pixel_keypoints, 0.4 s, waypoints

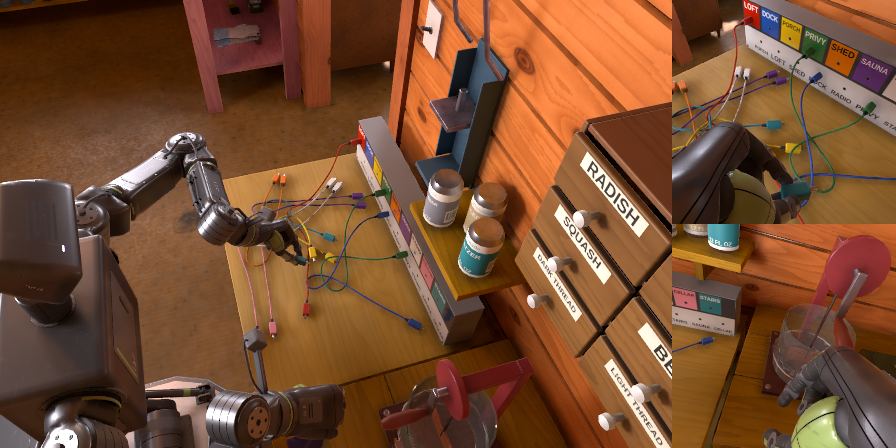R -28 288 885, -3 28 96, 100 -4 4, 12, tips 15 28 124, 15 66 125, 7 44 74, -10 40 66, -22 40 59. L -90 75 1211, 53 73 43, -26 62 -74, 1, tips 14 -37 124, 16 -60 125, 7 -45 63, -10 -43 56, -22 -42 51. Base. Camera 1125, 1 -62 -78

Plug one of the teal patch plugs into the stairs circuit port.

R483761500t499500500i500500500m500500499r500500500l500500500 L495528516526576523525571520t505470486i506529486m500500500r500500500l500500500 B500500500
